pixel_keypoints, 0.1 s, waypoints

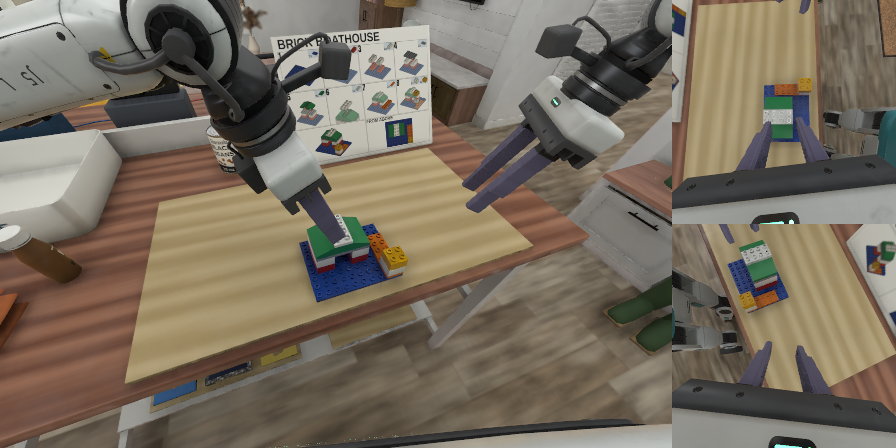R 232 -52 414, -35 56 75, 22 -73 65, 44. L -13 -4 372, 32 50 80, 45 67 -60, 44. Base. Camera 404, 0 -66 -75

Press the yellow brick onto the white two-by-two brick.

R707363500640472500634435500 L370396496436499510419462501 B499500500
